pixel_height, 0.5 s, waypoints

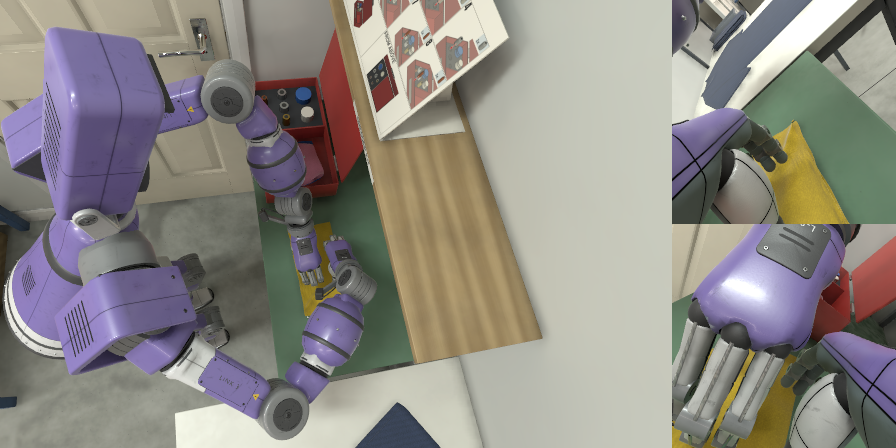R 103 1067 294, 0 100 2, -20 -2 98, 75, tips 15 2 124, 21 91 125, 4 92 125, -13 92 122. L 34 1067 285, 15 99 1, -24 3 97, 75, tips 15 -2 124, 21 -91 125, 4 -91 126, -13 -92 122. Base. Camera 1113, 10 93 36, 99 -11 0

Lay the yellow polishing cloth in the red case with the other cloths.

R329264015500499500501t500500500i500500500m500500500r500500500 L306268014501503499501t500500500i500500500m500499500r500500500 B500500500
